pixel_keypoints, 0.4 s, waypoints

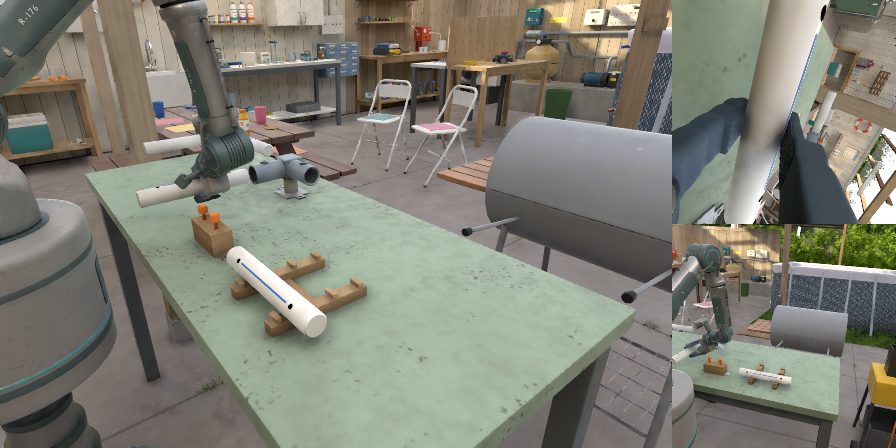R -332 -106 1035, -51 14 85, -29 -96 -2, 36. Base. Camera 405, -3 -91 -41

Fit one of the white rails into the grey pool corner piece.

R391408519377433516375422517 B500500500
